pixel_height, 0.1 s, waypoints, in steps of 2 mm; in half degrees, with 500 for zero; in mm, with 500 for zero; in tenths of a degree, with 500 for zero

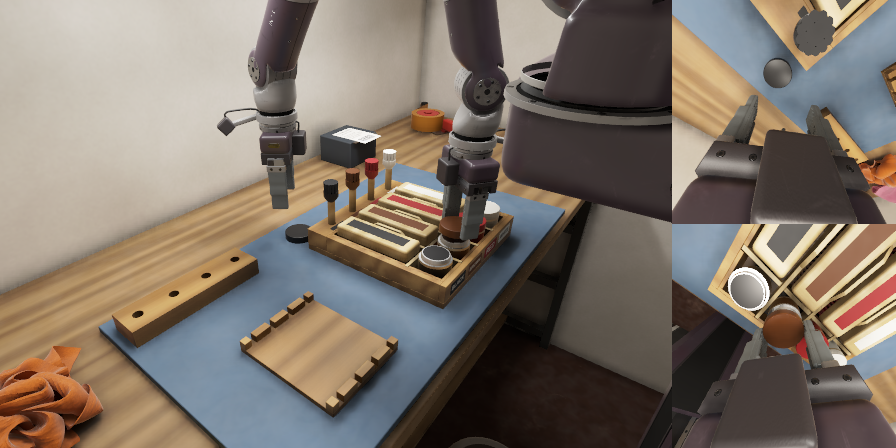R 201 372 641, -1 100 0, -25 0 97, 54. L -104 358 739, 0 100 0, -5 0 -100, 71. Base. Camera 1276, -1 50 87, 100 2 0

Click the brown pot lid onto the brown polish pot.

R458229444500500500490 L282191459 B500500500
